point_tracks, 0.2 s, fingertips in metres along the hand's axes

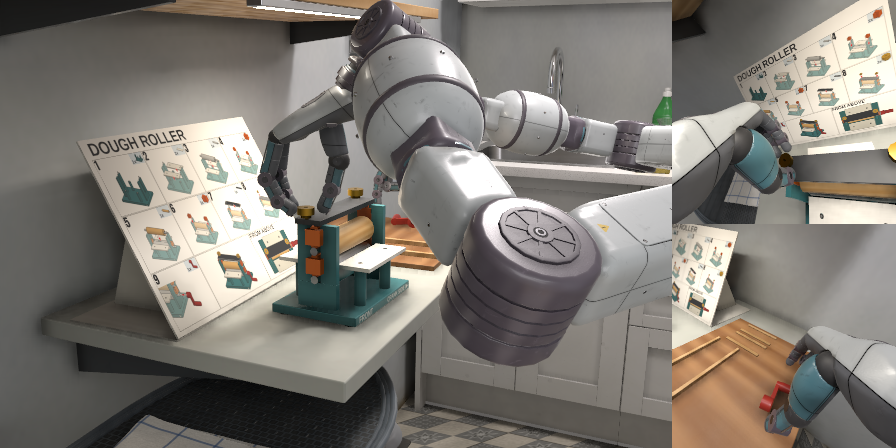R 148 -52 1588, -8 99 -14, -99 -6 15, 64, tips 21 1 153, 21 115 155, 9 54 93. L -41 -33 1033, 0 97 23, 100 1 -4, 27, tips 22 -34 153, 33 -81 154, 9 -82 154. Base. Camera 1249, 0 -97 -23
0: (405.8, 146.6, 1.605)
1: (421.2, 200.5, 1.581)
2: (383.3, 198.5, 1.594)
3 thumb: (0.021, 0.001, 0.153)
4 index: (0.021, 0.115, 0.155)
5 middle: (0.009, 0.054, 0.093)
10: (305.2, 115.8, 1.005)
11: (322.5, 200.2, 1.032)
12: (290.1, 200.0, 1.034)
13 thumb: (0.022, -0.034, 0.153)
14 index: (0.033, -0.081, 0.154)
15 middle: (0.009, -0.082, 0.154)
base: (0.000, 0.000, 0.000)

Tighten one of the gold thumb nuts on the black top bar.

0: (405.8, 146.5, 1.604)
1: (421.2, 200.4, 1.581)
2: (383.3, 198.4, 1.594)
3 thumb: (0.021, 0.000, 0.153)
4 index: (0.021, 0.116, 0.155)
10: (305.2, 116.0, 1.005)
11: (320.0, 200.4, 1.032)
12: (292.6, 200.0, 1.034)
13 thumb: (0.021, -0.038, 0.153)
14 index: (0.033, -0.077, 0.154)
15 middle: (0.009, -0.078, 0.154)
